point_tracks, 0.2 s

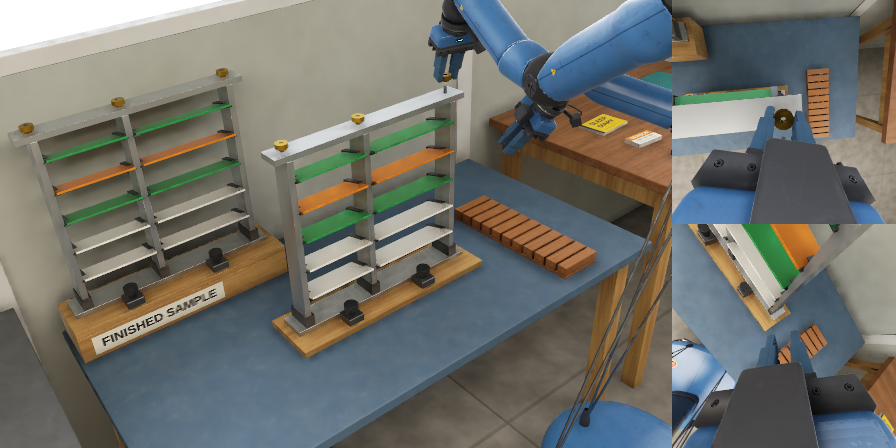R 402 -184 1602, -47 57 67, -17 -81 57, 20. L 254 -348 1584, -4 64 77, 94 -24 25, 28. Base. Camera 1074, -7 -85 -52
0: (541.4, 109.0, 1.521)
1: (509.8, 150.7, 1.591)
2: (504.3, 137.9, 1.614)
10: (454.2, 27.9, 1.492)
11: (454.1, 70.5, 1.590)
12: (435.6, 74.3, 1.578)
base: (0.000, 0.000, 0.000)

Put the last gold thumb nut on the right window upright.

0: (541.3, 109.0, 1.521)
1: (509.7, 150.7, 1.591)
2: (504.2, 137.9, 1.613)
10: (454.1, 29.7, 1.493)
11: (448.7, 73.2, 1.588)
12: (440.9, 74.8, 1.583)
